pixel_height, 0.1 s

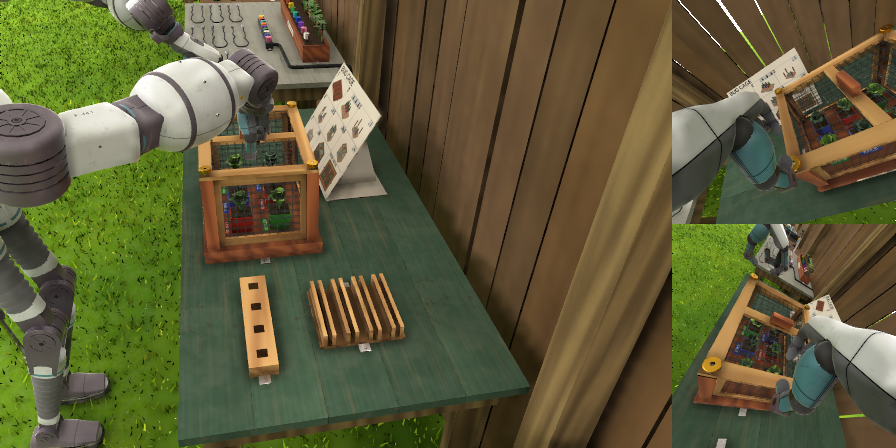R -163 638 1187, 0 100 1, 7 -1 100, 25, tips 24 27 133, 25 89 135, 9 55 93. L -331 642 1509, 1 100 -1, -95 1 -31, 25, tips 24 -27 133, 25 -90 135, 8 -54 93. Base. Camera 939, 2 58 82, 100 -3 0

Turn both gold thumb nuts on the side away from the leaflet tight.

R249149300500471501501t500500500i500500499m500500500 L199095292502475501501t500500500i500500500m500500499
